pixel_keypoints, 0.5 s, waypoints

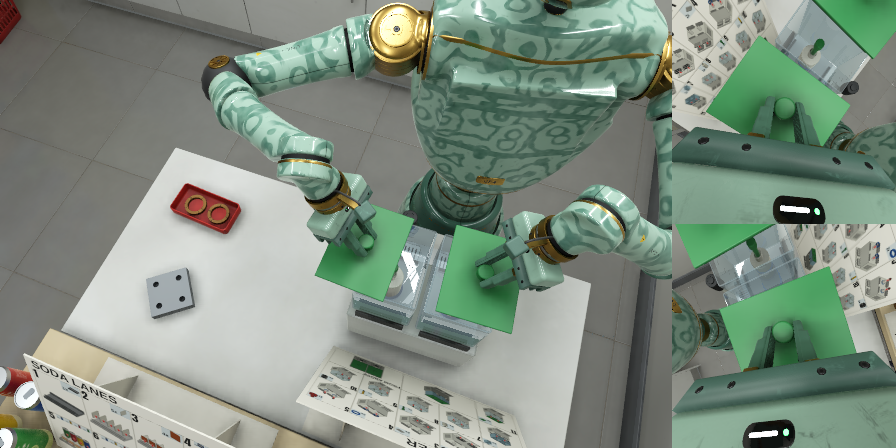R 49 31 813, 45 58 68, -50 79 -35, 26. L 252 82 785, -47 42 78, -9 -90 43, 26. Base. Camera 1869, -3 -43 -90

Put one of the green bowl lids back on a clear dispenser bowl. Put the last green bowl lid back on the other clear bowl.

R527477506561523505552549508 L696531516637557511642587517 B500500500
